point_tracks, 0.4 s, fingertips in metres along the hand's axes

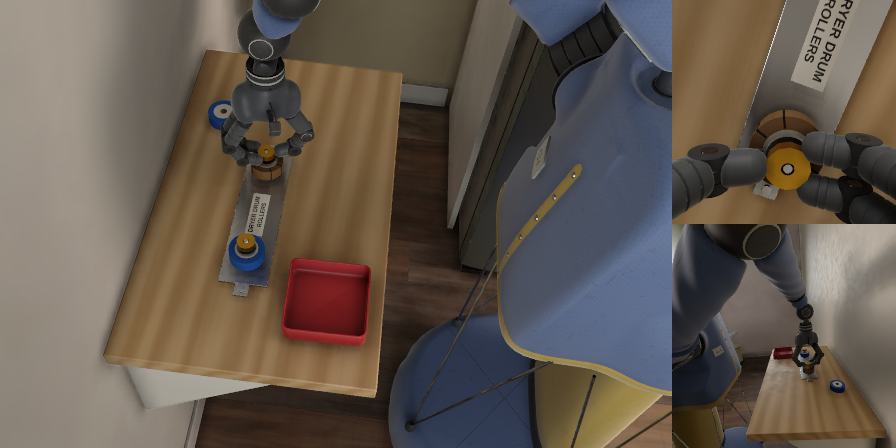R -119 -121 1208, -6 58 81, -98 11 -15, 20, tips 0 -22 160, 15 21 161, -15 20 161. Base. Camera 968, 6 -58 -81
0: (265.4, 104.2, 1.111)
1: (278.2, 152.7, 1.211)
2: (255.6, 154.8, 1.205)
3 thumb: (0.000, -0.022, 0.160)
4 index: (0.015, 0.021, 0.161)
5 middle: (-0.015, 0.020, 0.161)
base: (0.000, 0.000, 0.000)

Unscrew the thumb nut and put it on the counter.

0: (264.6, 104.0, 1.112)
1: (271.2, 151.0, 1.214)
2: (261.6, 156.1, 1.205)
3 thumb: (0.000, 0.000, 0.144)
4 index: (0.015, 0.003, 0.150)
5 middle: (-0.015, 0.004, 0.150)
